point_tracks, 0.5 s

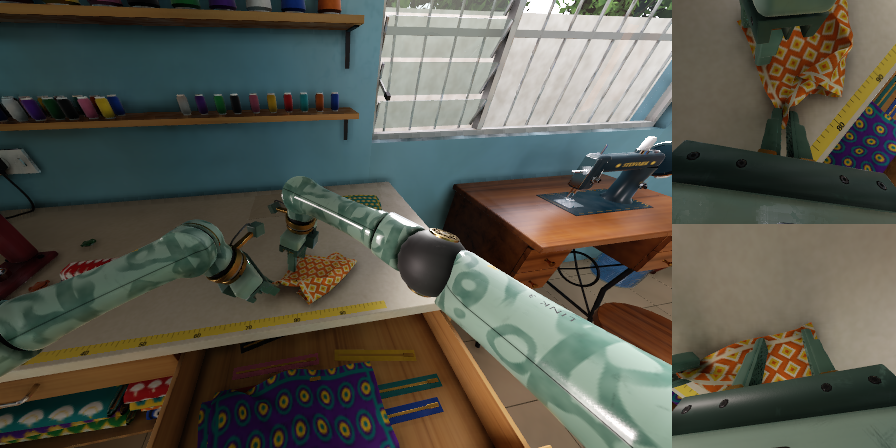R -106 98 610, -17 77 62, 34 -54 77, 44. L -147 146 514, 38 52 76, 64 44 -62, 8. Base. Head -10 35. Camera 586, 0 -82 -57
0: (299.1, 225.4, 0.536)
1: (290.3, 267.3, 0.585)
2: (301.4, 251.5, 0.635)
10: (232.6, 267.3, 0.422)
11: (273.8, 290.4, 0.505)
12: (268.1, 282.8, 0.522)
base: (0.000, 0.000, 0.000)
head: (-0.174, 0.612)

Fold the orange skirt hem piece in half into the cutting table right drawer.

0: (298.9, 227.1, 0.537)
1: (291.0, 267.5, 0.590)
2: (300.4, 254.0, 0.632)
10: (232.7, 267.3, 0.423)
11: (273.7, 290.3, 0.506)
12: (268.2, 282.9, 0.523)
head: (-0.176, 0.612)
